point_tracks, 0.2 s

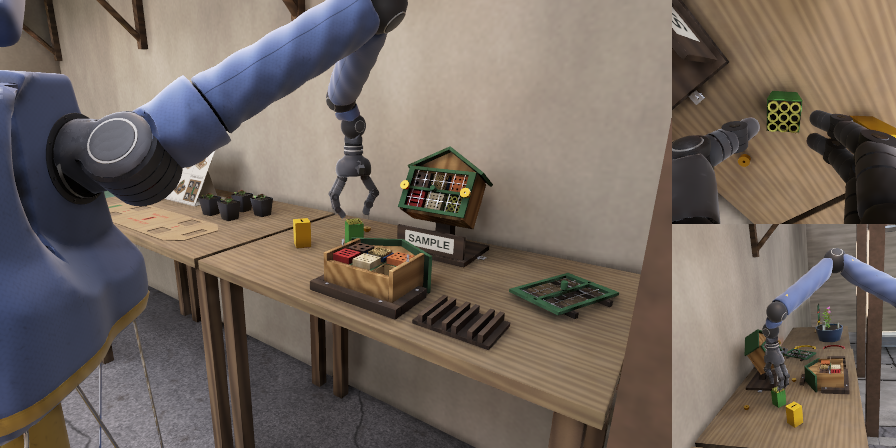R 57 -46 1422, 1 96 28, -98 7 -20, 59, tips 0 -41 176, 15 40 178, -15 40 178. Base. Camera 480, -1 -96 -28
0: (352.6, 171.6, 1.389)
1: (364.5, 207.9, 1.430)
2: (340.8, 209.5, 1.414)
3: (0.000, -0.041, 0.176)
4: (0.015, 0.040, 0.178)
5: (-0.015, 0.040, 0.178)
base: (0.000, 0.000, 0.000)

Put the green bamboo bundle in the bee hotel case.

0: (352.7, 171.9, 1.389)
1: (364.7, 208.2, 1.430)
2: (340.9, 209.8, 1.414)
